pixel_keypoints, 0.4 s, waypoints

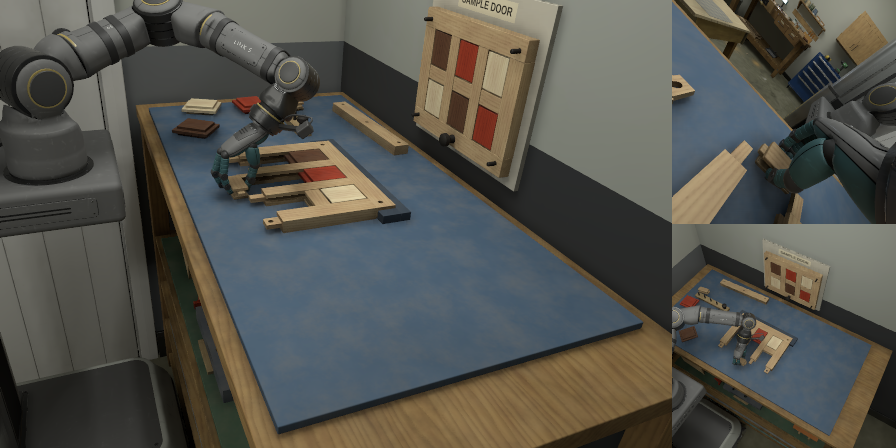R -177 -68 1012, -10 87 47, -91 11 -40, 17, tips 14 24 104, 18 53 105, 3 54 105. Base. Camera 482, 6 -87 -49

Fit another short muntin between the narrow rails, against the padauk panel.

R405347498410442495397444501t502514496i499491497m500495498 B500500500
